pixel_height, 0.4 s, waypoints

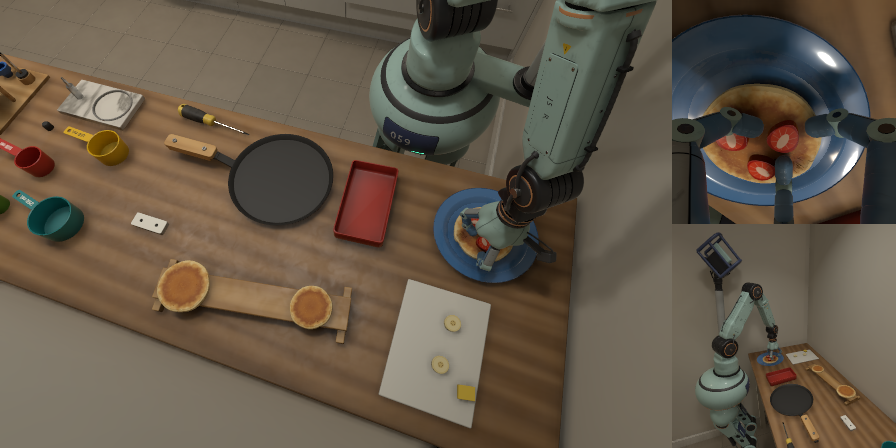R 286 704 256, 0 100 0, -98 0 -19, 43, tips 0 -30 132, 26 15 133, -26 15 132. Base. Camera 723, -3 92 40, 100 4 0

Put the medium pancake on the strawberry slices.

R485233080500506498501t500500500i500500500m500501500 B500500500
